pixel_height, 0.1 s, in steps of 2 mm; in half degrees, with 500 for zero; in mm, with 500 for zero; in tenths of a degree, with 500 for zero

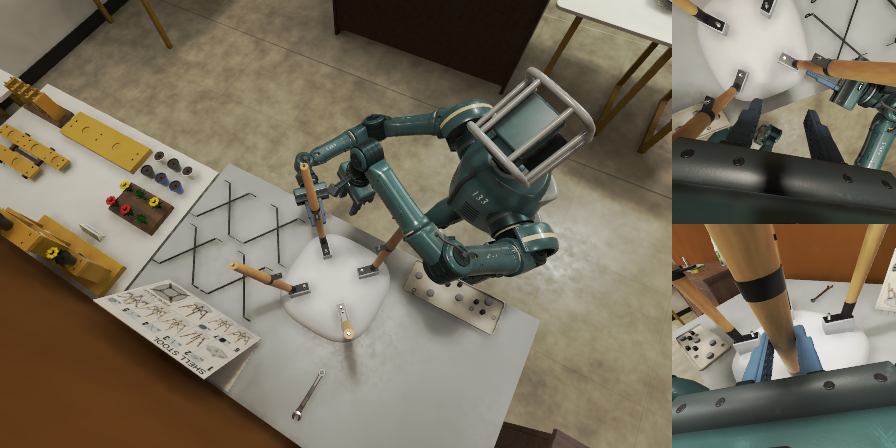R -122 1084 488, 24 20 -95, -97 1 -24, 25. L -18 897 458, -23 97 -8, -45 -3 89, 50. Base. Camera 2003, -5 91 40, 100 6 0

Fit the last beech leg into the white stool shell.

R317221459500500500475 L348202553500500500500 B500500500
